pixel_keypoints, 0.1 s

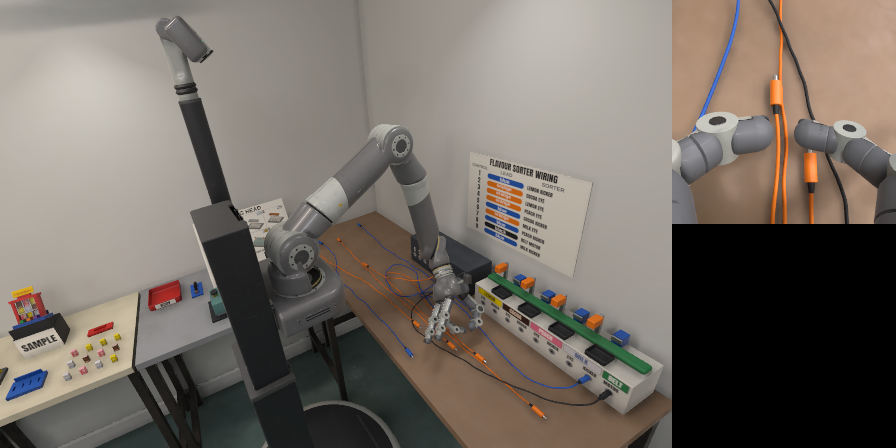R 399 324 1054, 29 88 -37, -92 15 -36, 14, tips 0 -20 158, 30 125 157, 0 17 160, -30 125 157. Base. Camera 882, -14 -88 -45

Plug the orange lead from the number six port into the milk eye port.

R618608494638664496627669495t500500500i500500500m500500500r500500500
